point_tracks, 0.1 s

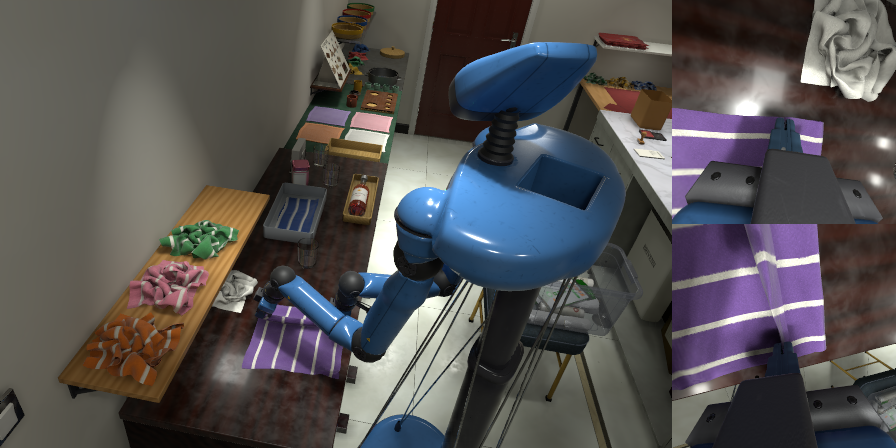R 5 321 1641, -18 66 73, 16 -72 68, 2. L -245 289 1650, -40 58 71, 21 -70 69, 2. Base. Camera 1247, 7 -82 -57
0: (343.7, 302.4, 1.553)
1: (336.2, 325.5, 1.634)
2: (337.2, 319.6, 1.649)
10: (271.1, 294.3, 1.565)
11: (260.6, 309.3, 1.658)
12: (258.5, 314.8, 1.642)
base: (0.000, 0.000, 0.000)

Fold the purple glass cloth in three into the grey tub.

0: (343.0, 308.4, 1.553)
1: (335.5, 330.8, 1.634)
2: (336.5, 324.8, 1.649)
10: (270.2, 300.6, 1.565)
11: (259.8, 315.0, 1.658)
12: (257.9, 320.1, 1.644)
